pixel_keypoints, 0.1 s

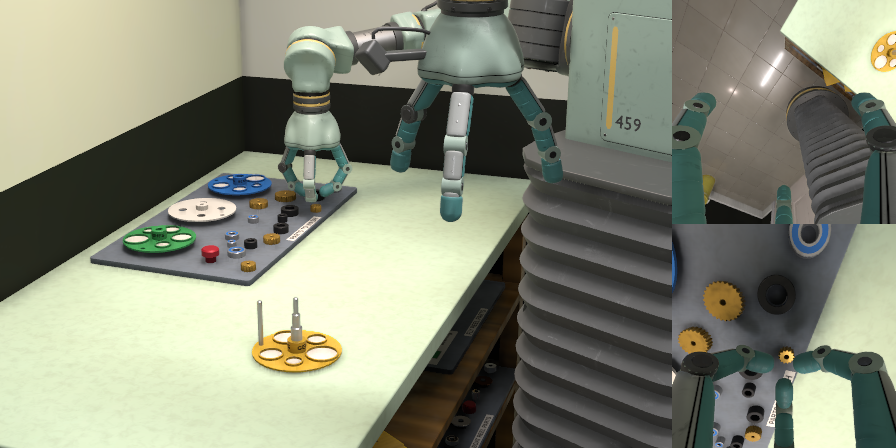R -37 -44 1854, 1 94 35, 81 19 -55, 22, tips 0 -20 133, 16 9 133, -16 10 133. L 119 -43 1009, 1 94 34, -70 -24 68, 142, tips 0 82 147, 71 -41 147, -71 -41 147. Base. Camera 1430, -1 -94 -34

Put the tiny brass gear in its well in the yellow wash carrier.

R477367504i500500500m500500500 L633232500 B500500500
